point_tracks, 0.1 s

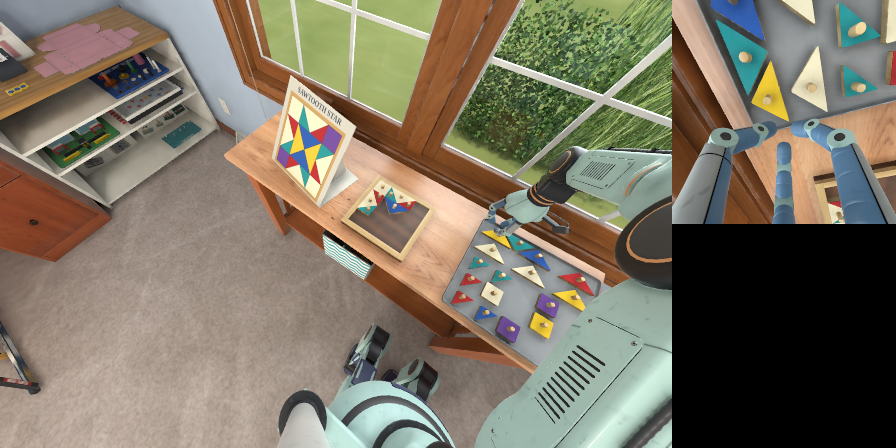R 496 2 682, 0 45 89, -99 10 -5, 20, tips 0 -18 146, 16 9 146, -16 9 146. Base. Camera 689, 0 -44 -90
0: (528.6, 202.7, 0.574)
1: (504.3, 222.9, 0.683)
2: (491.7, 224.3, 0.681)
3: (0.000, -0.018, 0.146)
4: (0.016, 0.009, 0.146)
5: (-0.016, 0.009, 0.146)
base: (0.000, 0.000, 0.000)

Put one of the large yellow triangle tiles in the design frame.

0: (537.4, 207.0, 0.583)
1: (512.0, 226.4, 0.691)
2: (499.7, 227.7, 0.689)
4: (0.015, 0.008, 0.146)
5: (-0.015, 0.009, 0.146)
